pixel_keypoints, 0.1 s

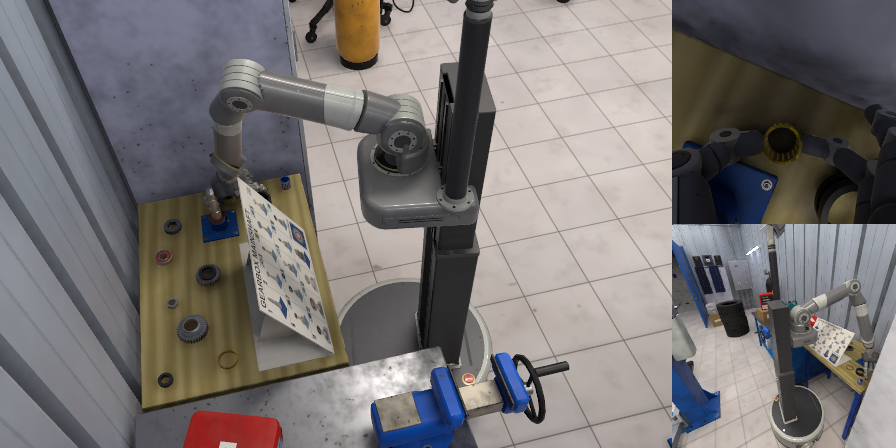R -350 -87 2077, -15 35 92, 84 -45 30, 33, tips 0 -31 157, 30 96 175, 0 25 159, -30 115 164. Base. Camera 1513, -6 -65 -76

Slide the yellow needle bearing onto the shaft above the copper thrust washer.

R392433495387459496397452494t500505498i500499501m500491496r500493504
